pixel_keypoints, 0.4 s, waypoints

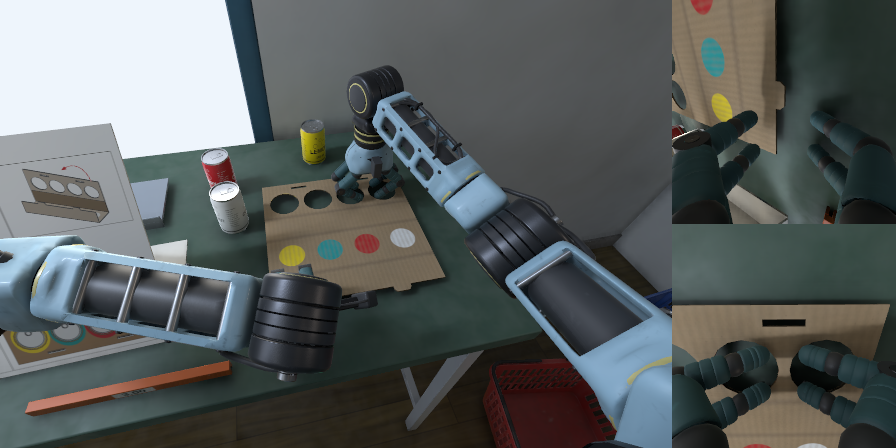R 61 -57 678, 0 67 74, 98 -15 14, 21, tips 19 -18 109, 19 19 109, -19 19 109, -19 -19 109. L -55 125 480, -11 22 97, 18 96 -20, 48, tips 19 32 131, 19 -32 131, -19 -32 131, -19 32 131. Base. Head -12 48. Camera 471, 0 -67 -74

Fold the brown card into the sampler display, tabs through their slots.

R536379465525457470537454468t500512491i500481485m500481485r500519485 L461633500465665499458590501t500500500i500500500m500500500r500500500 E504500
